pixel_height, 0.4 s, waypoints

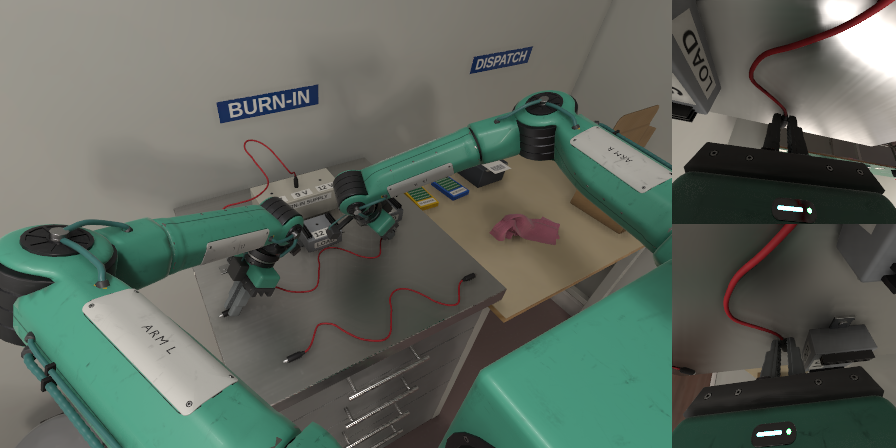R 142 632 690, 47 82 33, -58 0 82, 10. L -193 632 461, -46 82 -32, 58 1 -81, 10. Base. Camera 648, 1 66 75, 100 -2 0

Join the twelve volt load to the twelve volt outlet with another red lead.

R387205084492505513490 L231280080510489488490 B500500500
